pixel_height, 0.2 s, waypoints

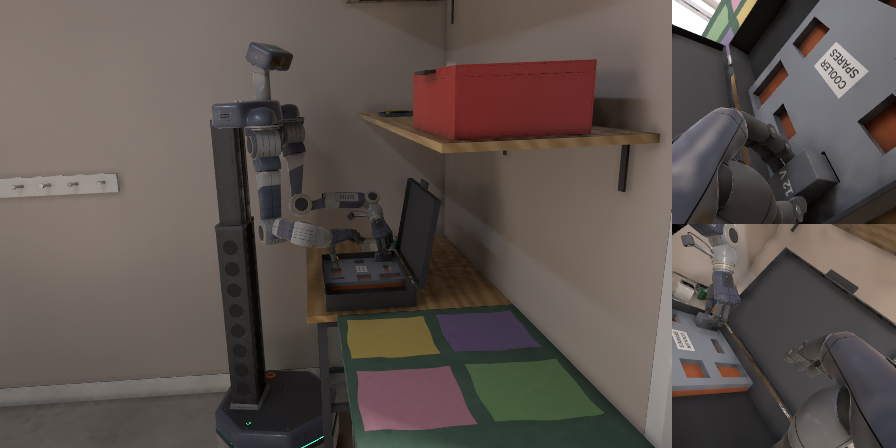R 11 519 1647, 35 85 40, 55 -53 64, 96, tips 15 -12 123, 21 106 124, 4 106 125, -13 107 122, -28 104 102. L 168 654 2048, 22 98 0, -7 2 100, 27, tips 15 -24 124, 23 -66 126, 7 -67 125, -10 -43 56, -22 -42 51. Base. Camera 721, -1 25 97, 100 4 0

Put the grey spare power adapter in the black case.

R345252202 L382254062500500500485t501485496i499509497m499508497r500500500l501500500 B500500500
